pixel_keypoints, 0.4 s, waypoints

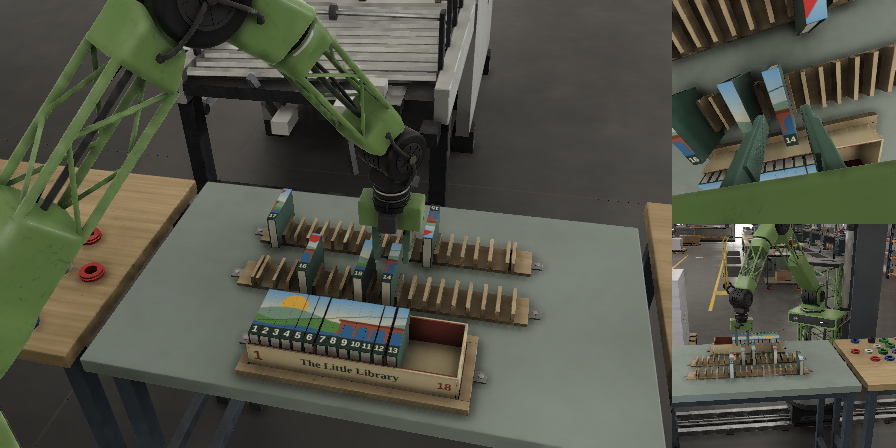R 105 64 1285, 6 79 61, 96 11 -24, 42. Base. Camera 933, -6 -79 -61

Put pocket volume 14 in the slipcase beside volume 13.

R554483509547558505562561512 B500500500
